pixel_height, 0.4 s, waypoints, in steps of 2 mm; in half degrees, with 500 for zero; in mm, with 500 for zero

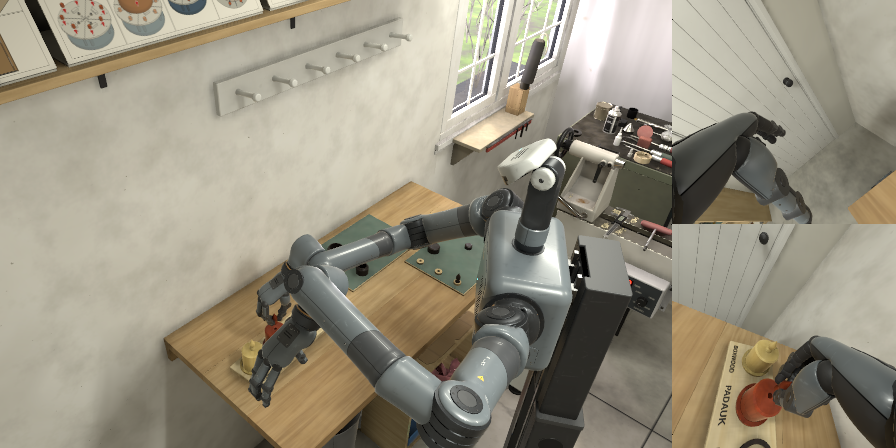R -147 1162 1115, 0 100 0, -91 0 -40, 6, tips 16 35 123, 25 59 124, 6 57 124, -13 42 57. L -96 939 747, 0 100 1, 74 -1 67, 96, tips 17 13 122, 29 -106 123, 6 -107 125, -18 -107 121. Camera 2169, 1 60 80, 100 -2 0

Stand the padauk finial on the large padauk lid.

R273321496512500473494t502515495i499492497m500493497r500499500 L279373615
